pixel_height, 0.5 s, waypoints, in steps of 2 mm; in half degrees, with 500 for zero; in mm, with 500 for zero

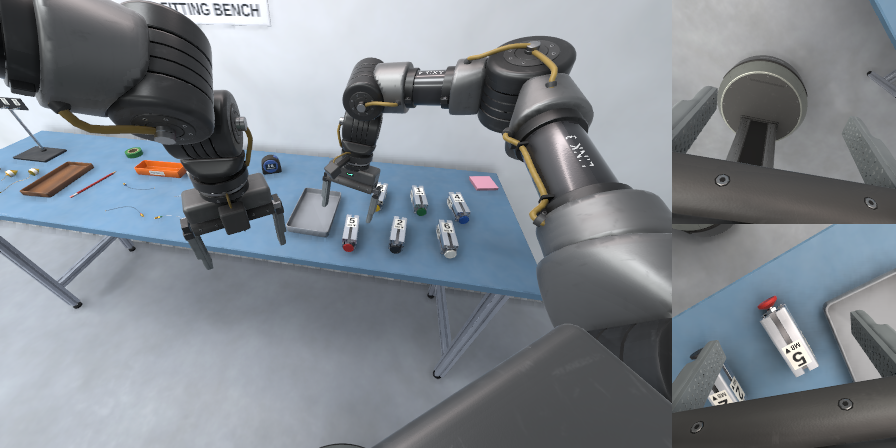R 27 438 514, -13 99 -12, -90 -7 43, 110. L -150 337 296, 0 100 0, 90 0 44, 110. Camera 1398, 0 69 72, 100 0 0

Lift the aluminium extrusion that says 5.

R353187496523468485500 L245247530
